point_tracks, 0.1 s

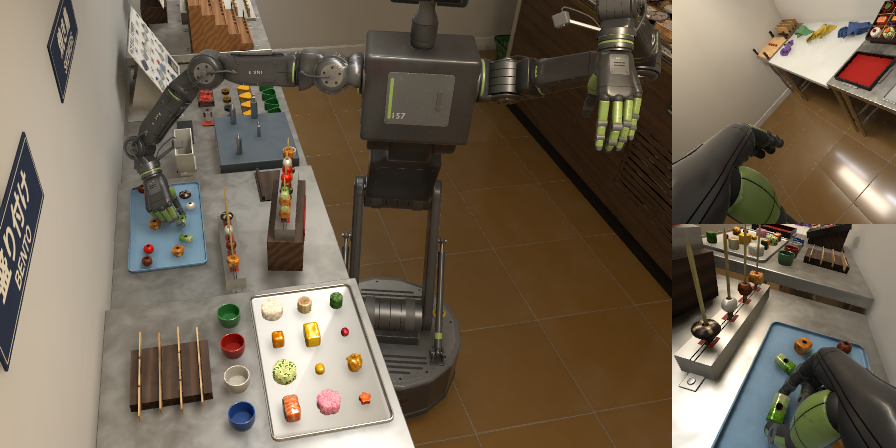R -428 -14 1802, 38 68 63, 13 63 -76, 17, tips 15 23 124, 15 67 125, 7 44 70, -10 40 62, -21 39 56. L 482 -180 1217, -3 78 63, 5 -63 78, 96, tips 15 12 123, 21 -106 124, 4 -106 125, -13 -107 122, -28 -104 102. Base. Camera 1161, 3 -78 -63
0: (156.3, 186.8, 1.727)
1: (180.6, 213.7, 1.816)
2: (180.0, 222.0, 1.788)
3: (0.015, 0.023, 0.124)
4: (0.015, 0.067, 0.125)
5: (0.007, 0.044, 0.070)
6: (-0.010, 0.040, 0.062)
7: (-0.021, 0.039, 0.056)
10: (612.8, 66.8, 1.141)
11: (585.7, 111.0, 1.262)
12: (601.7, 143.0, 1.172)
13: (0.015, 0.012, 0.123)
14: (0.021, -0.106, 0.124)
15: (0.004, -0.106, 0.125)
16: (-0.013, -0.107, 0.122)
17: (-0.028, -0.104, 0.102)
base: (0.000, 0.000, 0.000)

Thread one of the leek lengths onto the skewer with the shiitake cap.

0: (156.0, 180.0, 1.712)
1: (180.4, 209.1, 1.796)
2: (180.0, 214.1, 1.779)
3: (0.016, 0.028, 0.124)
4: (0.016, 0.062, 0.124)
5: (0.007, 0.044, 0.069)
6: (-0.010, 0.040, 0.061)
7: (-0.021, 0.040, 0.055)
